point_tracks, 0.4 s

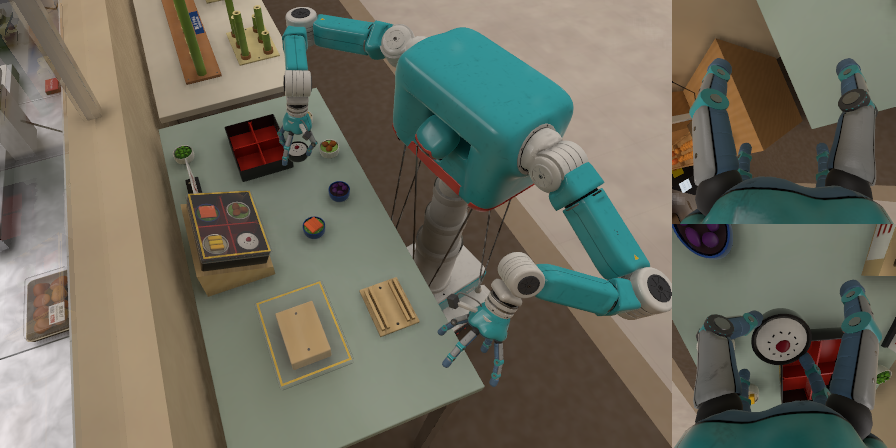R -117 -226 1370, -7 68 73, -91 -34 23, 60, tips 0 -38 123, 76 0 122, 0 36 123, -76 0 121. L 276 276 966, -37 84 41, -57 -55 61, 126, tips 0 73 123, 73 0 123, 0 -73 123, -73 0 123. Base. Camera 1107, -3 -58 -81
0: (296.2, 112.9, 1.283)
1: (307.8, 151.4, 1.361)
2: (283.8, 143.3, 1.379)
3: (0.000, -0.038, 0.123)
4: (0.076, 0.000, 0.122)
5: (0.000, 0.036, 0.123)
6: (-0.076, 0.000, 0.121)
10: (494.9, 310.8, 0.917)
11: (441.3, 330.0, 1.010)
12: (493.1, 380.2, 0.921)
13: (0.000, 0.073, 0.123)
14: (0.073, 0.000, 0.123)
15: (0.000, -0.073, 0.123)
16: (-0.073, 0.000, 0.123)
base: (0.000, 0.000, 0.000)

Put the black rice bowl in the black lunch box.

0: (277.8, 106.3, 1.337)
1: (285.8, 143.6, 1.416)
2: (269.3, 134.8, 1.436)
3: (0.000, -0.027, 0.120)
5: (0.000, 0.020, 0.119)
10: (495.1, 310.7, 0.917)
11: (441.4, 329.9, 1.010)
12: (493.3, 380.1, 0.921)
